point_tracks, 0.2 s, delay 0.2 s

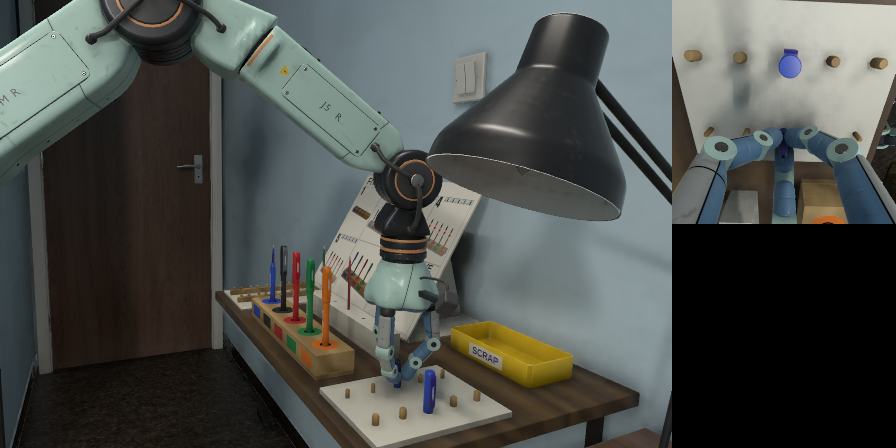R 81 192 668, -3 99 14, -100 -3 3, 4, tips 0 -10 146, 8 5 147, -8 5 146. Base. Camera 309, 2 -99 -13
0: (400.8, 279.8, 0.652)
1: (405.8, 368.9, 0.668)
2: (387.6, 368.1, 0.669)
3: (0.000, -0.010, 0.146)
4: (0.008, 0.005, 0.147)
5: (-0.008, 0.005, 0.146)
base: (0.000, 0.000, 0.000)

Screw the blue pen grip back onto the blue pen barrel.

0: (400.7, 281.4, 0.652)
1: (404.2, 370.3, 0.668)
2: (389.0, 369.7, 0.669)
3: (0.000, 0.001, 0.140)
4: (-0.006, -0.004, 0.137)
5: (0.006, -0.003, 0.137)
